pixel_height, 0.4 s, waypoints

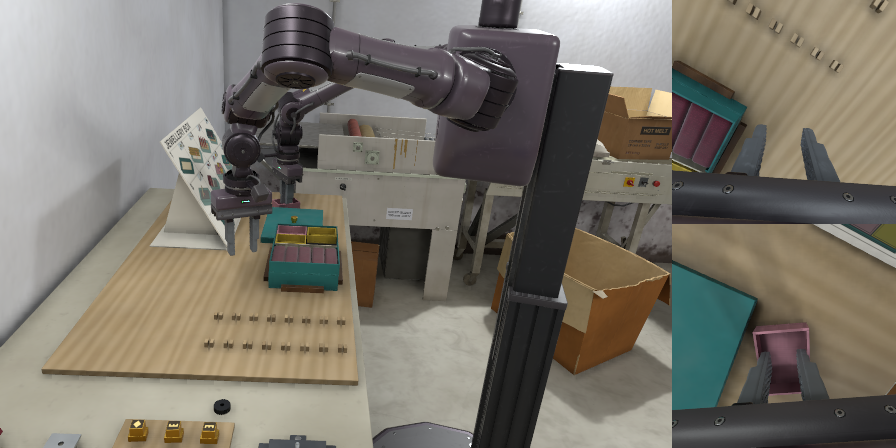R -115 561 1508, 0 100 -1, -49 0 87, 25. L -161 469 981, 1 100 0, -89 1 -45, 36. Base. Camera 592, 2 38 92, 100 -6 0

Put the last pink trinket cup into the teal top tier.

R286189068500501500503 B500500500
